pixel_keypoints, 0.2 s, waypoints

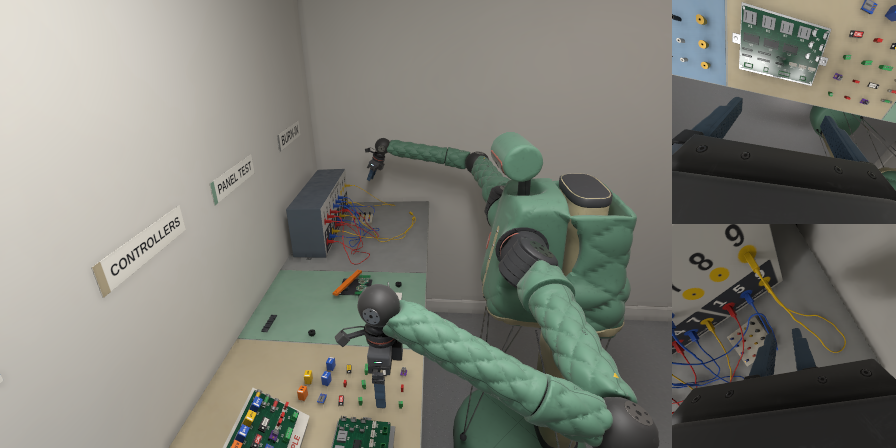R 197 -265 2456, -28 76 59, 52 -39 76, 24. L 109 359 978, 10 91 40, 21 -41 89, 110. Base. Camera 987, -10 -91 -40

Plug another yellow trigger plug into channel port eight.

R548408494540435497545432495 L544670500549704500543767500 B500500500
